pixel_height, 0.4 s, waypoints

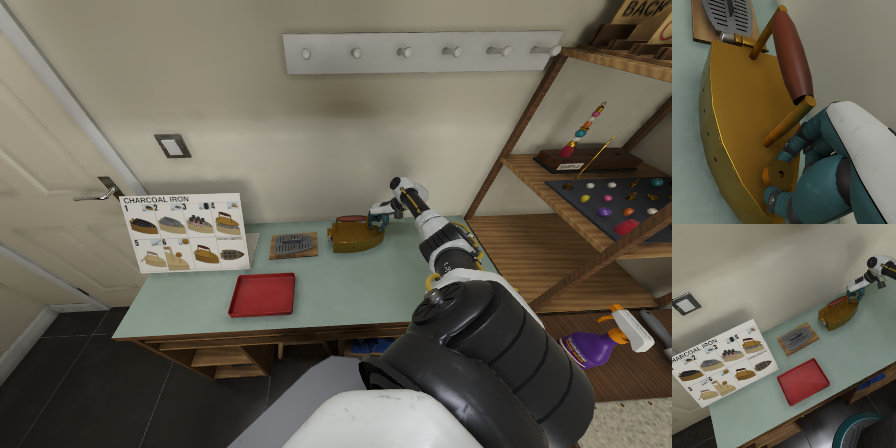R 161 673 632, -4 100 -6, -87 -1 49, 11, tips 14 29 124, 16 65 125, 7 45 63, -10 43 56, -22 42 51. Base. Camera 761, 0 72 70, 100 0 0

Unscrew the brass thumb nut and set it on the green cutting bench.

R375227087499516500501t500498500i500502500m500500500r500500500l500500500 B500500500
